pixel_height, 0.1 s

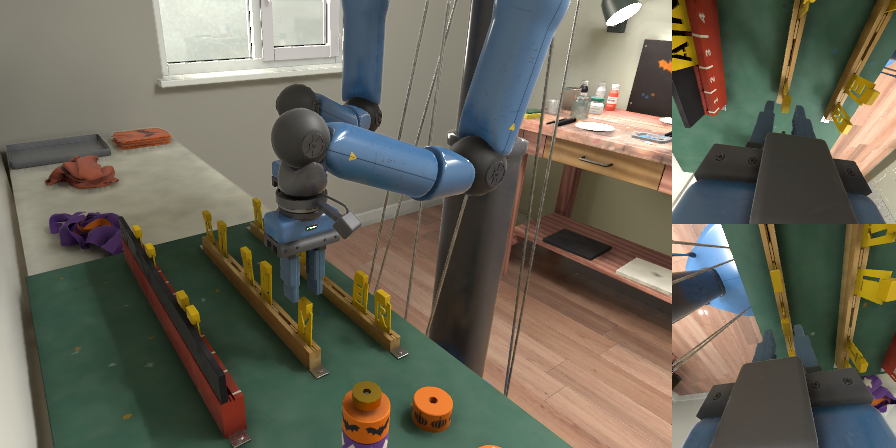R -66 397 869, 0 100 0, -83 0 -55, 29. L -45 385 603, -1 100 0, 83 1 56, 29. Base. Camera 515, 0 42 91, 100 -1 0

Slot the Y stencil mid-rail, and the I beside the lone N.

R300223109 L302292121
